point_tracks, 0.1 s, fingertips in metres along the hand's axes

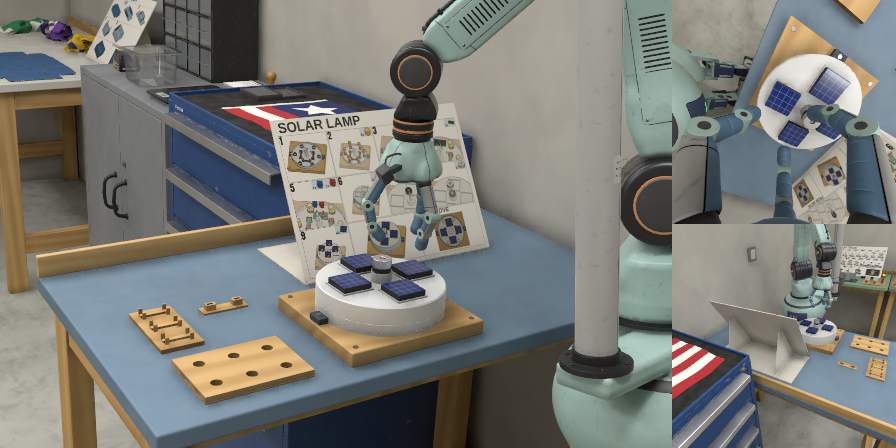R 106 13 1397, -4 94 34, -52 -31 80, 60, tips 0 -38 147, 33 19 146, -33 19 146. Base. Camera 655, 4 -94 -34
0: (410.1, 155.7, 1.356)
1: (420.6, 240.4, 1.365)
2: (389.9, 223.8, 1.429)
3 thumb: (0.000, -0.038, 0.147)
4 index: (0.033, 0.019, 0.146)
5 middle: (-0.033, 0.019, 0.146)
base: (0.000, 0.000, 0.000)

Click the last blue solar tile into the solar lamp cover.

done
